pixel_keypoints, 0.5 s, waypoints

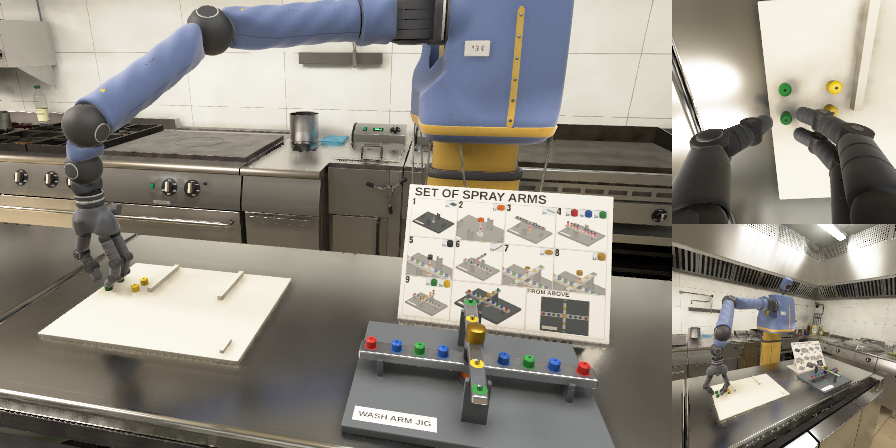R -551 121 1128, 0 93 36, 94 12 -31, 28, tips 0 -26 176, 15 24 178, -15 24 178. Base. Camera 565, 0 -93 -36

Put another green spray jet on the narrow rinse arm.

R262515506265581504278585506t500503500i500499500m500499500 B500501500
